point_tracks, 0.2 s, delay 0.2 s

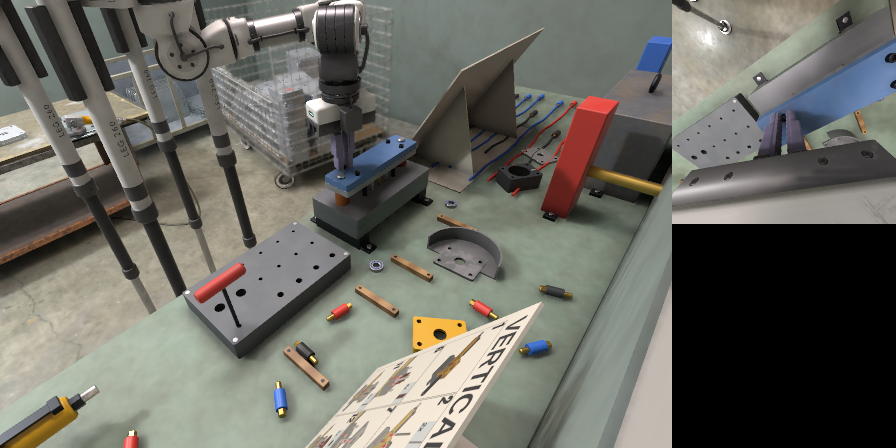R 14 -117 704, 5 78 62, 88 -33 34, 9. Base. Camera 1343, -5 -78 -62
0: (339.6, 97.2, 0.629)
1: (335.9, 162.7, 0.699)
2: (349.2, 158.6, 0.709)
base: (0.000, 0.000, 0.000)

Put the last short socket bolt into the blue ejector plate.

0: (339.7, 97.5, 0.631)
1: (336.3, 165.9, 0.691)
2: (348.6, 155.7, 0.719)
